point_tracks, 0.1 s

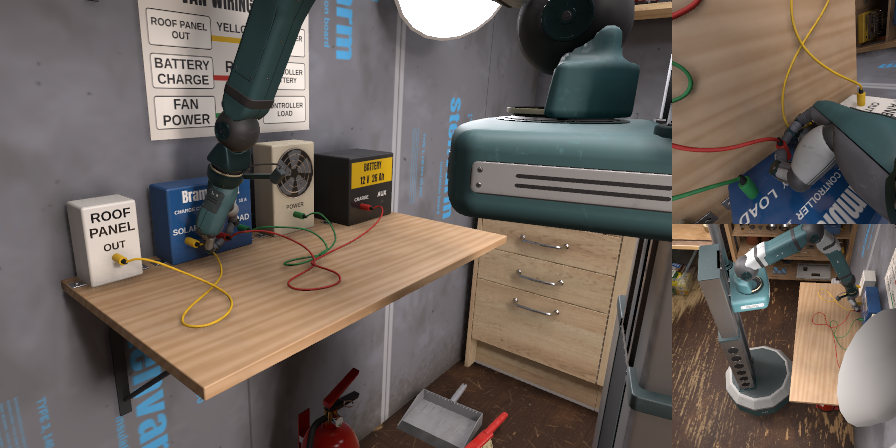R -222 29 933, -3 48 88, -53 74 -42, 3, tips 18 34 106, 19 58 109, 6 44 63. Base. Camera 322, 1 -96 -27
0: (211.1, 206.7, 0.828)
1: (226.9, 233.4, 0.938)
2: (219.7, 242.0, 0.929)
3: (0.018, 0.034, 0.106)
4: (0.019, 0.058, 0.109)
5: (0.006, 0.044, 0.063)
base: (0.000, 0.000, 0.000)

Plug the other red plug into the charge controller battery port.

0: (209.7, 205.9, 0.832)
1: (225.1, 233.2, 0.941)
2: (218.7, 240.7, 0.932)
3: (0.020, 0.053, 0.095)
4: (0.022, 0.039, 0.096)
5: (0.007, 0.045, 0.063)
